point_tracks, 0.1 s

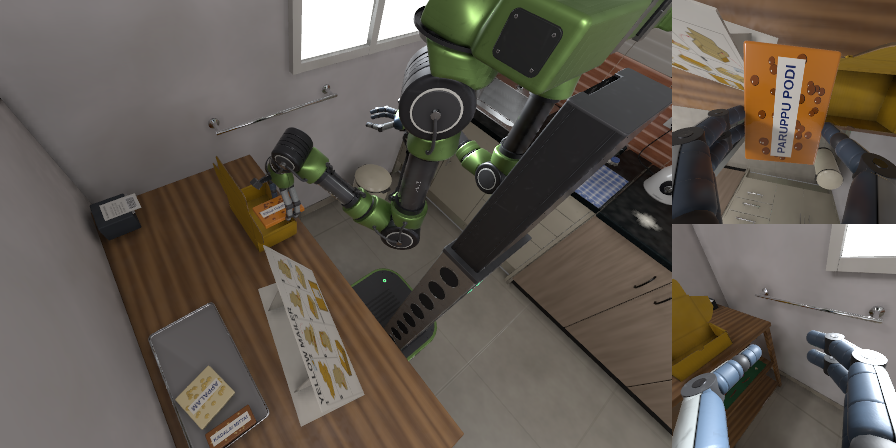R 138 -396 1166, -93 -12 34, 31 -76 57, 50, tips 0 -34 145, 12 33 147, -12 33 146. L -153 -56 890, -6 69 72, -59 -61 53, 80, tips 0 49 145, 12 -48 146, -12 -49 147. Base. Camera 1834, 11 -57 -81
0: (403.3, 118.7, 1.125)
1: (369.1, 123.8, 1.146)
2: (373.6, 113.4, 1.186)
3: (0.000, -0.034, 0.145)
4: (0.012, 0.033, 0.147)
5: (-0.012, 0.033, 0.146)
10: (279.1, 170.0, 0.803)
11: (273.6, 194.0, 0.917)
12: (290.8, 214.0, 0.864)
13: (0.000, 0.049, 0.145)
14: (0.012, -0.048, 0.146)
15: (-0.012, -0.049, 0.147)
base: (0.000, 0.000, 0.000)

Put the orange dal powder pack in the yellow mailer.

0: (403.2, 118.7, 1.125)
1: (369.1, 123.8, 1.146)
2: (373.5, 113.4, 1.186)
10: (280.2, 170.0, 0.871)
11: (276.2, 192.6, 0.982)
12: (289.8, 208.8, 0.938)
13: (0.000, 0.037, 0.145)
14: (0.012, -0.034, 0.146)
15: (-0.012, -0.042, 0.147)
